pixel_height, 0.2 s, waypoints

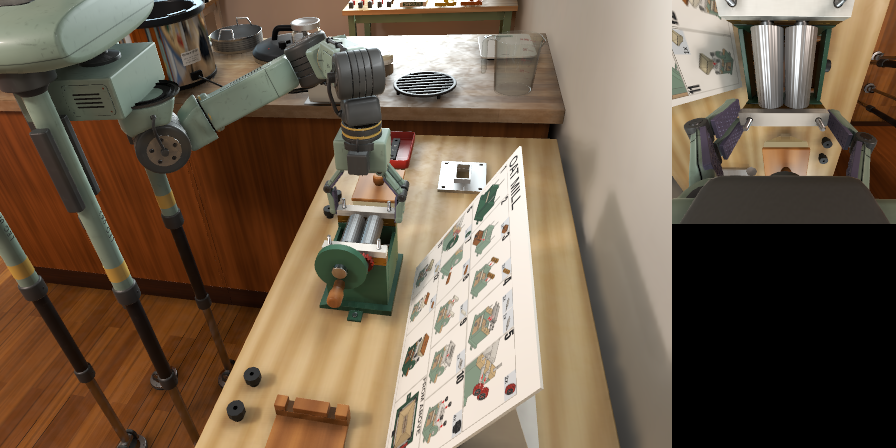R 8 519 729, 0 100 0, -97 0 23, 103. Base. Camera 645, -5 60 80, 100 9 0

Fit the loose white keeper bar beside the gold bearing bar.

R366210125500500500512
